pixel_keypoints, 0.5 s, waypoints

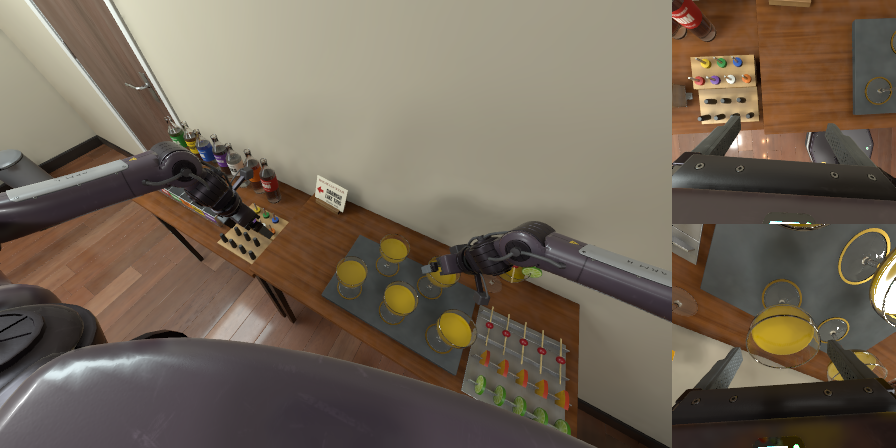R 317 126 711, -4 29 96, -99 11 -8, 110. L -236 -1 708, 19 37 91, 78 51 -36, 110. Base. Camera 819, 0 -58 -81

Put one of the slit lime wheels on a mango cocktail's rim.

R662592350642594374619610365 L394471500433515500404482500 B500500500
